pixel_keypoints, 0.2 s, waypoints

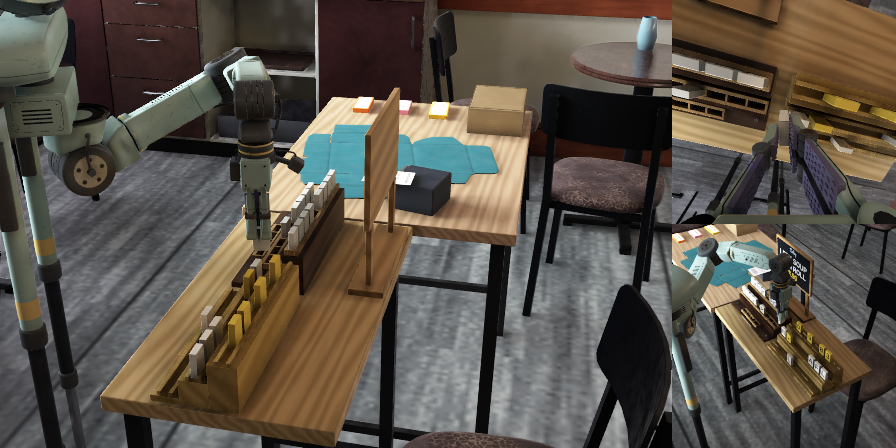R -142 7 1612, 0 91 42, 1 42 -91, 11. Base. Camera 852, 0 -90 -43

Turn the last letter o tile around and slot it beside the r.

R425406516426491514430500518 B500500500
